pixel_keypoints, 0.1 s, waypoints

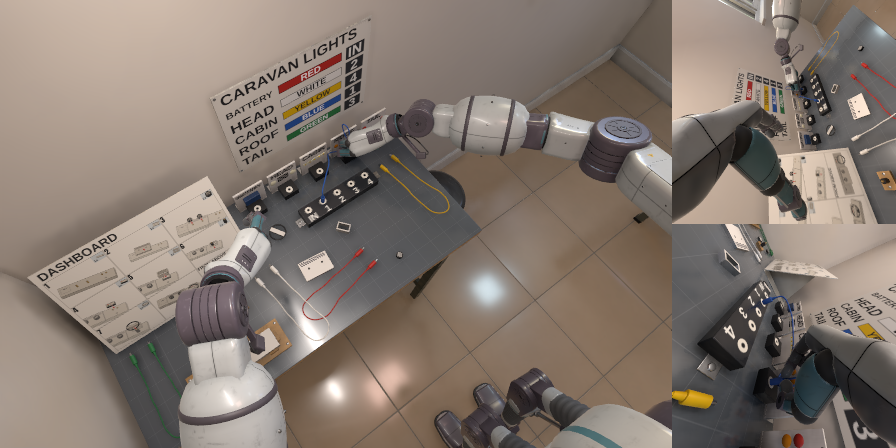R 35 -230 1260, -42 -7 91, -86 36 -37, 0, tips 22 44 134, 27 68 137, 9 56 79. L -204 60 833, -49 4 87, -54 77 -34, 119, tips 21 14 152, 30 -130 154, 6 -130 154. Base. Camera 1911, 0 -40 -92

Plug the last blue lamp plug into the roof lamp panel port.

R530378502516382503507387500t502496499i500509498m500500511 L415546500374587500417503500t500500500m500500500 B499500500
